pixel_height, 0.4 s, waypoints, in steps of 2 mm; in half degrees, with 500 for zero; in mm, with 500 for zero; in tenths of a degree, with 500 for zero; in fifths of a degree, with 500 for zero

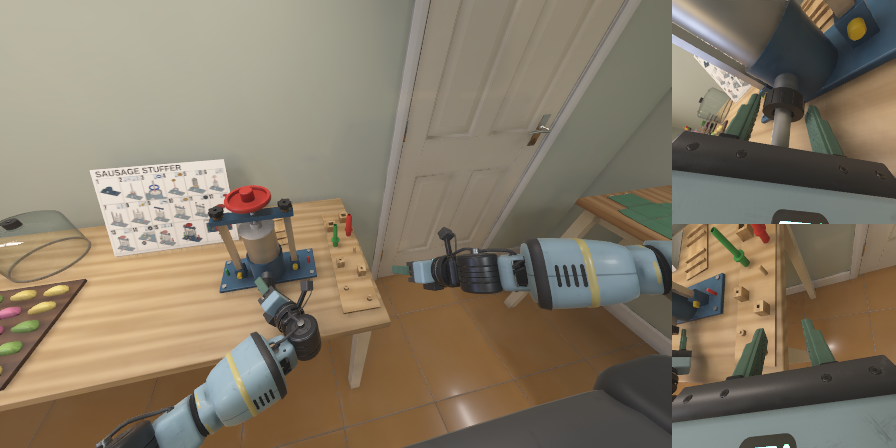R 188 491 395, -42 69 60, 91 26 33, 44. L -196 549 374, -61 23 76, 45 89 9, 56. Base. Head -12 40. Camera 1364, 0 64 77, 100 0 0

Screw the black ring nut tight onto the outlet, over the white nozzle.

R403268436 L266287407510500452500 B500500500 E499500
